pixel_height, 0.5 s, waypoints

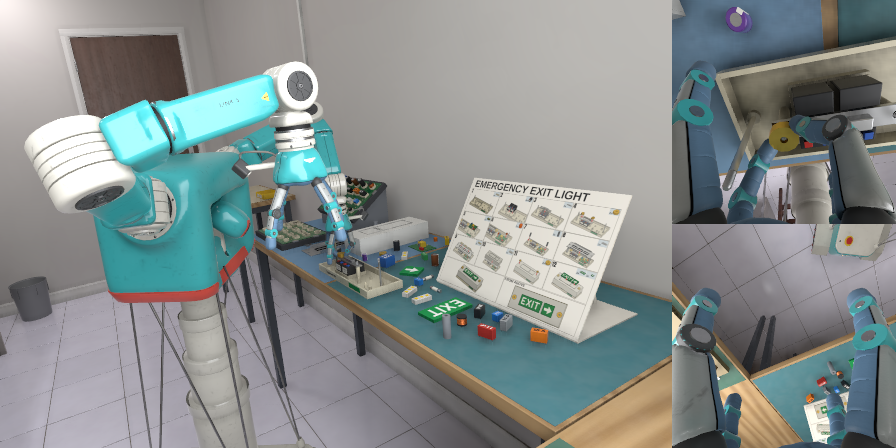R -65 175 680, 0 100 1, 69 -1 72, 126, tips 0 -73 123, 72 0 123, 0 72 123, -72 0 123. L -32 429 1321, -1 100 1, 88 1 -47, 18, tips 0 16 123, 76 0 122, 0 -16 123, -75 0 122. Base. Camera 486, -3 25 97, 99 11 0

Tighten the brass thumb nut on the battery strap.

R306228311 L340251060500470500502t500502500i500500500m500498500r500500500 B500500500
